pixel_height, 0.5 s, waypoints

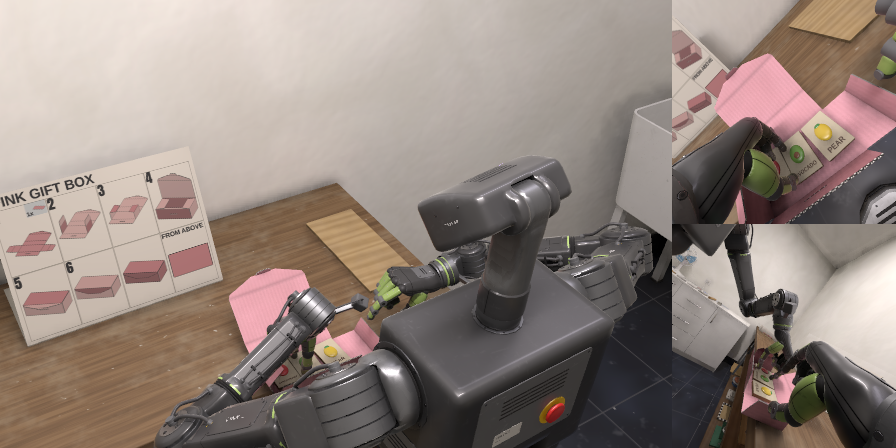R 146 1081 1143, -60 74 -31, -66 -68 -32, 30, tips 14 16 124, 15 78 125, 6 44 74, -10 40 66, -21 39 59. L -13 1138 1077, 6 99 -10, 42 -12 -90, 22, tips 15 -21 124, 15 -73 125, 6 -43 75, -10 -40 66, -21 -39 60. Base. Camera 1166, 3 60 80, 100 -5 0

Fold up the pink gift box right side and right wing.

R382321077497520509535t501475500i500524500m500500500r500500500l500500501 L298362021498500499506t500500500i499487501m500500499r500500500l500499500 B500500500
